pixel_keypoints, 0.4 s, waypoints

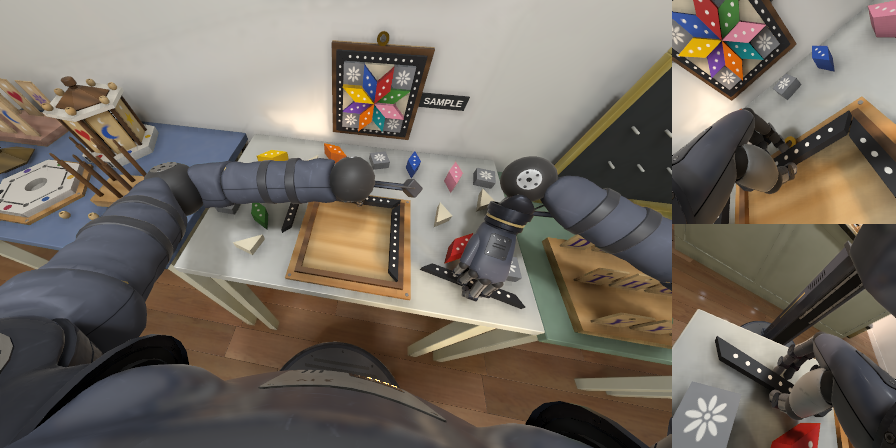R 283 121 490, 0 56 83, -42 75 -51, 20, tips 15 29 125, 24 62 126, 7 66 125, -10 40 66, -21 39 60. L 61 -66 596, 2 48 88, -16 87 -47, 5, tips 15 -34 124, 15 -63 125, 6 -45 63, -10 -43 56, -22 -42 51. Base. Camera 491, 0 -56 -83

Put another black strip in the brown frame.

R668546499635575496633596503t500500499i500497500m500492500r500500500l500500500 L527414507522467509524459503t501490497i502510497m500500501r500501500l500500500 B500500500
